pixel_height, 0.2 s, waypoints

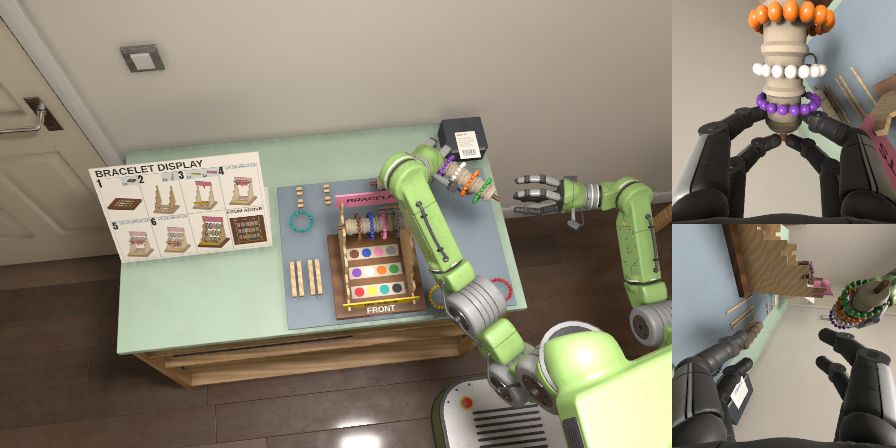R 471 1248 650, -96 23 12, -24 -97 -5, 78, tips 19 -47 146, 18 47 147, -18 47 147, -18 -47 147. L 237 1130 682, 39 71 58, -44 70 -56, 29, tips 19 22 145, 18 -23 146, -18 -10 144, -18 9 144. Base. Camera 1474, 1 91 42, 100 -1 0

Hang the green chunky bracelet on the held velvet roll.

R519195226500500500500t500500500i500500500m500500500r500500500 L425170353503486496485t500470485i499540477m500525486r501477488
